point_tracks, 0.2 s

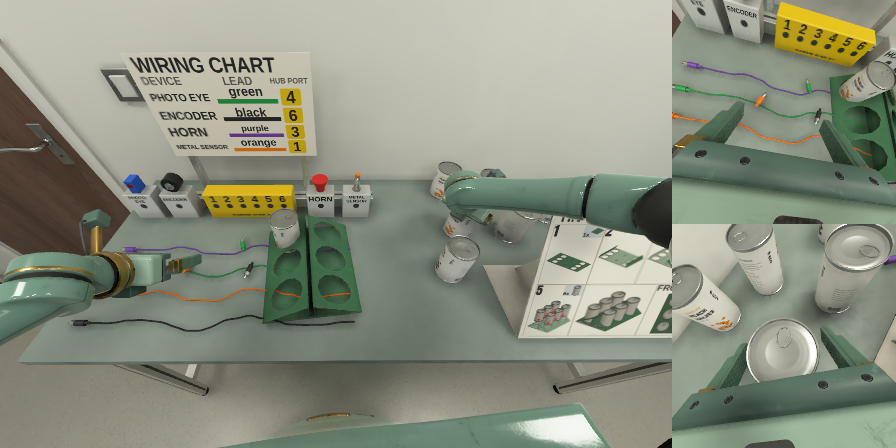R 381 -36 710, 50 16 85, 67 55 -49, 98. L -348 74 510, 0 -1 100, 100 0 0, 106. Base. Camera 1449, 0 -66 -75
0: (465.0, 200.8, 0.607)
1: (448.6, 200.2, 0.739)
2: (486.8, 221.7, 0.681)
10: (115.3, 270.6, 0.390)
11: (197.4, 258.6, 0.509)
12: (136.9, 258.6, 0.510)
base: (0.000, 0.000, 0.000)

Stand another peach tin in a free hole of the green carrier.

0: (465.2, 200.6, 0.607)
1: (449.9, 200.7, 0.736)
2: (485.5, 220.7, 0.683)
10: (115.2, 270.6, 0.390)
11: (197.4, 258.7, 0.509)
12: (136.8, 258.6, 0.510)
